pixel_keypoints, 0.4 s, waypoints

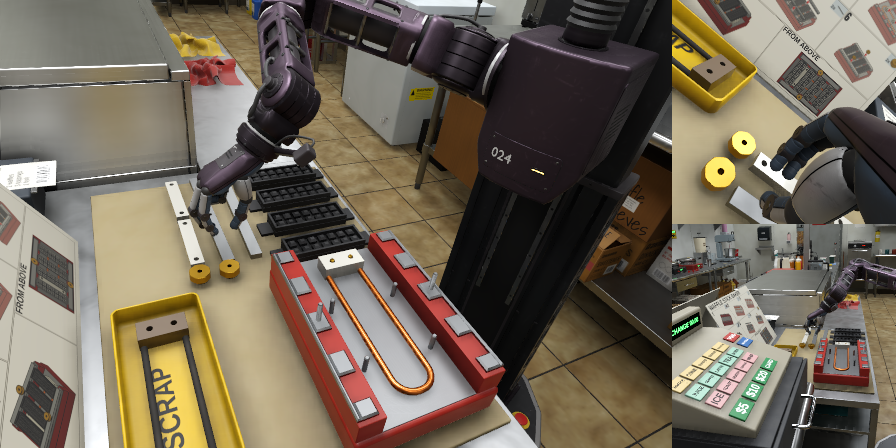R -161 1 658, -11 83 54, -90 16 -41, 18, tips 13 26 103, 19 56 105, 5 57 104, -8 34 55, -18 33 50. Base. Camera 484, 11 -79 -60

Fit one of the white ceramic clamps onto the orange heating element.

R349398537370500543335507535t499491501i500505500m500504501r500499500l499499501 B500500500
